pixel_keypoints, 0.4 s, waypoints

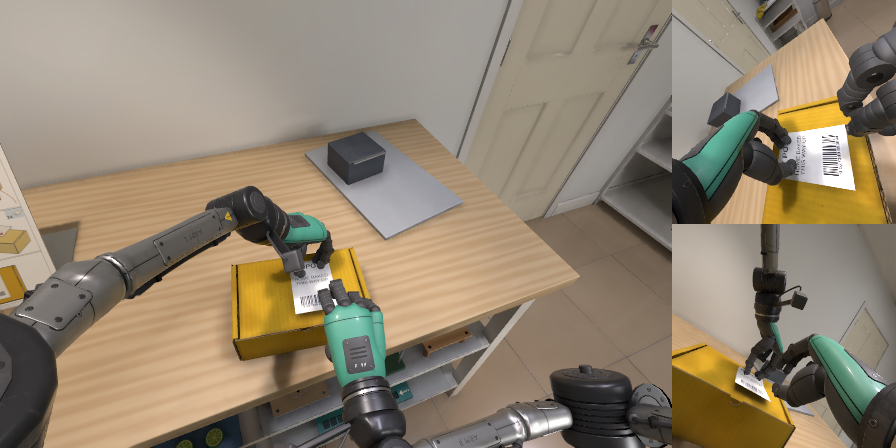R -8 127 531, -18 -16 97, -10 -98 -18, 20, tips 15 29 125, 24 64 125, 6 64 125, -10 41 65, -21 39 60. L -49 78 646, -3 69 72, -76 45 -46, 24, tips 16 -28 124, 23 -66 125, 6 -67 125, -10 -41 65, -21 -39 59. Base. Camera 614, 3 -70 -72

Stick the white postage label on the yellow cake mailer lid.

R567625510539599508538558507t500500500i500500500m500500500r500501500l501500500 L471506450462585454484564459t500501500i500499500m500499500r500501501l500500501 B500500500
